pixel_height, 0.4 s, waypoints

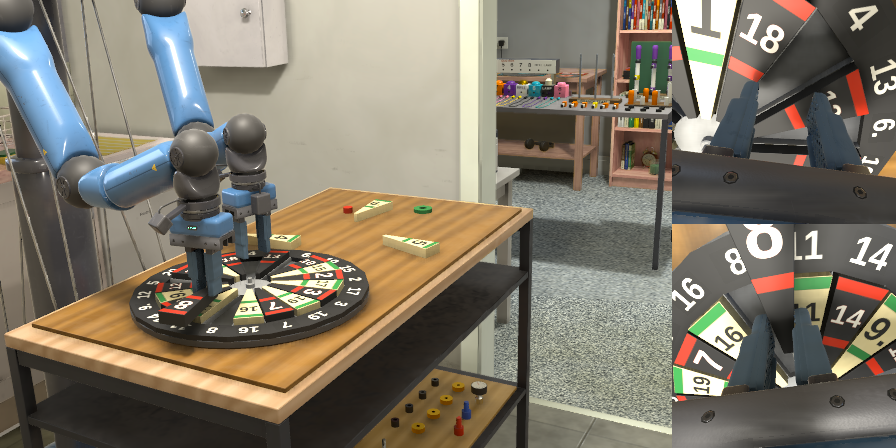R -235 483 1281, 0 100 0, -91 0 40, 20. L -183 499 1515, -1 100 0, 74 0 67, 42. Base. Camera 569, -1 29 96, 100 5 0

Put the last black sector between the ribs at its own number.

R226275086500488500494 L301239071499497499500 B500500500
